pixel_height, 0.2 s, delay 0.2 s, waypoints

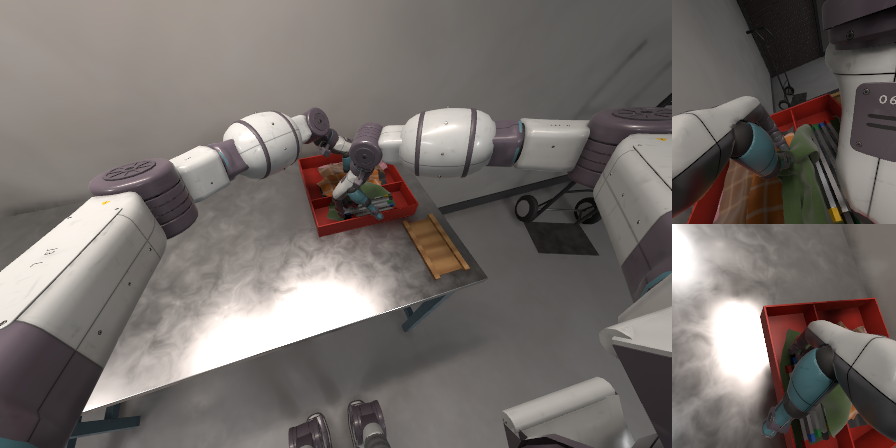R 74 612 474, 43 88 -21, -78 47 40, 86, tips 21 -14 151, 21 130 153, 9 54 93. L 85 592 622, 20 97 -13, -91 13 -38, 0, tips 20 -48 151, 25 -66 153, 8 -56 79. Base. Head -14 54. Camera 673, 0 81 58, 100 0 0

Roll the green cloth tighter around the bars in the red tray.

R358215054500498501499t500500500i500500500m500500500 L359177082502500501500t505472488i505526488m500500500 B500500500 E501500
